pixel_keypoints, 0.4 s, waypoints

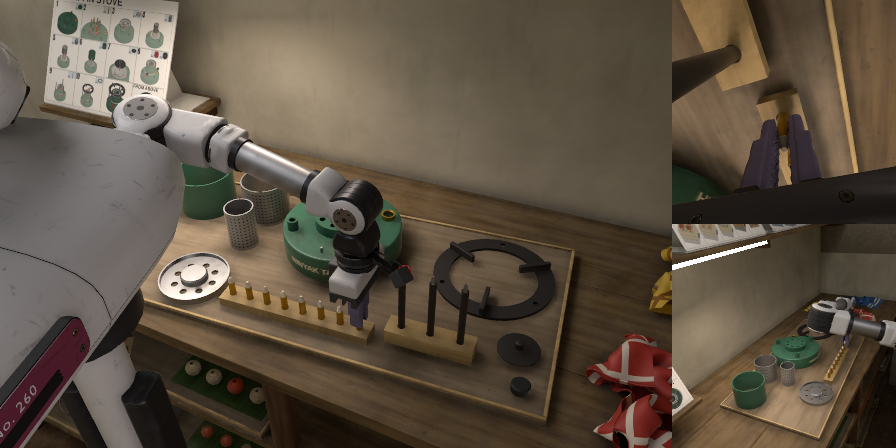R 39 155 996, 5 80 60, -45 55 -70, 10. Base. Camera 779, -5 -80 -60

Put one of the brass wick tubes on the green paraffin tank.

R513501505518581501513591509 B500500500
